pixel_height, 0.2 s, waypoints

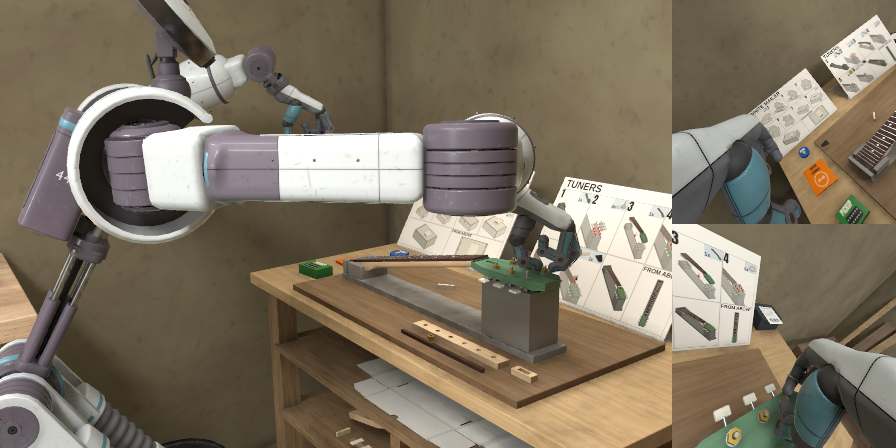R 378 398 1245, -1 100 0, 92 1 -40, 0, tips 24 44 133, 27 73 136, 9 55 80. L -82 216 1882, 1 100 0, -94 0 -35, 42, tips 22 -16 147, 21 -101 148, 9 -55 93. Base. Camera 566, -1 23 97, 100 4 0

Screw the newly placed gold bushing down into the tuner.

R545272168500450500502t500498500i500502500m500500500 L308144351500500500499t499499499i500500500m500500499 B500500500
